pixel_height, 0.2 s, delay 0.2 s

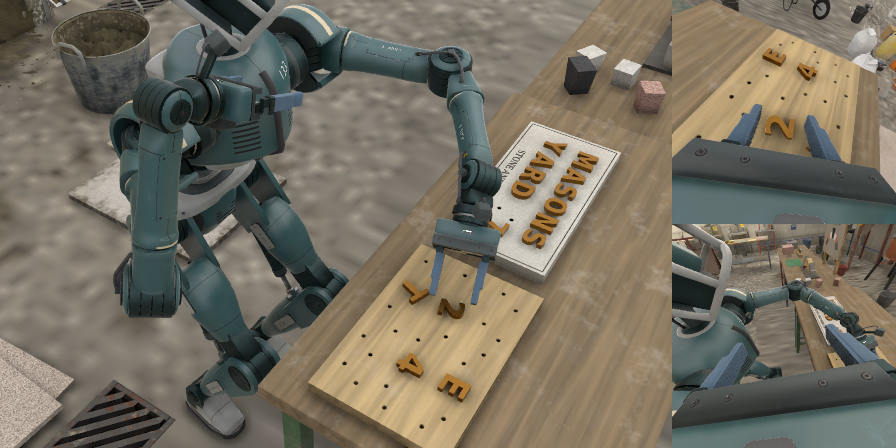R -106 646 975, 57 38 73, 81 -13 -56, 110. L 210 978 856, -24 57 -78, -95 0 30, 61. Base. Camera 1020, 0 69 72, 100 -1 0

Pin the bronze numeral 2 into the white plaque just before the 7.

R264090375 L452295036500501500500 B500500500
